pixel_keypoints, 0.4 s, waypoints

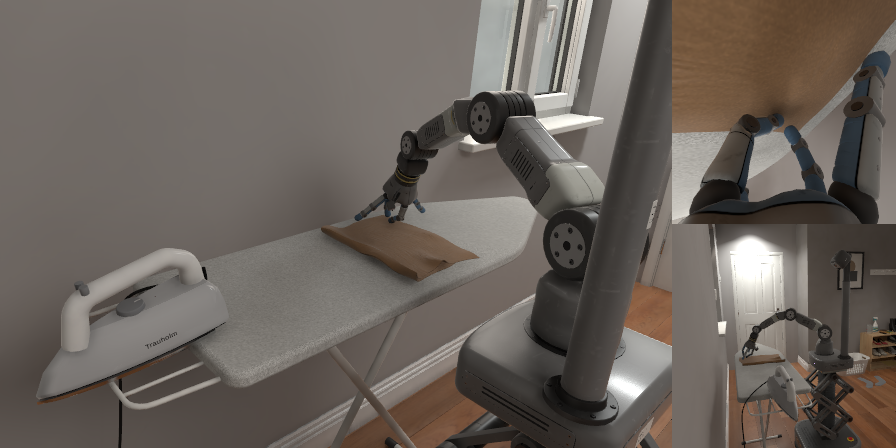R 136 -20 1345, -21 68 70, -34 -72 60, 6, tips 0 -9 123, 92 0 112, 0 10 123, -92 0 112. Camera 1361, 4 -93 -36

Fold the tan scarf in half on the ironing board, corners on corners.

R562433509551492506546478510t500500500i504500496m500500500r497500497
